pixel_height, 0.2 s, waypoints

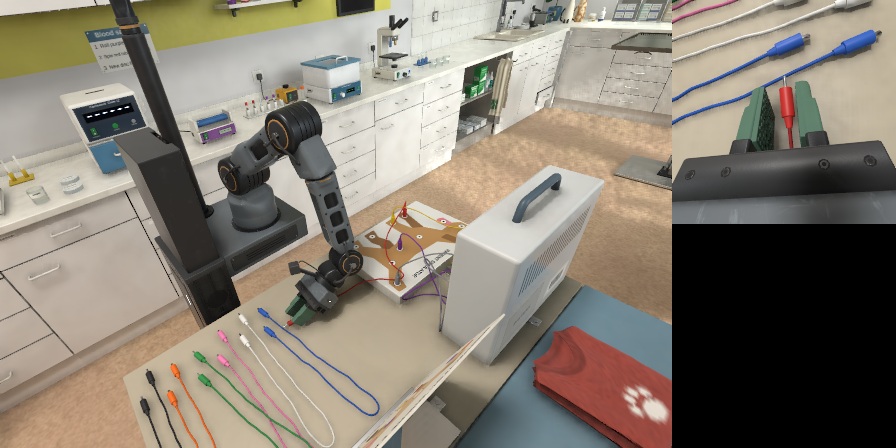R -156 676 560, -71 53 -47, -55 1 83, 23. Base. Camera 699, -5 58 81, 100 8 0

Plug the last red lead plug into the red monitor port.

R295315020500500500477 B500500500
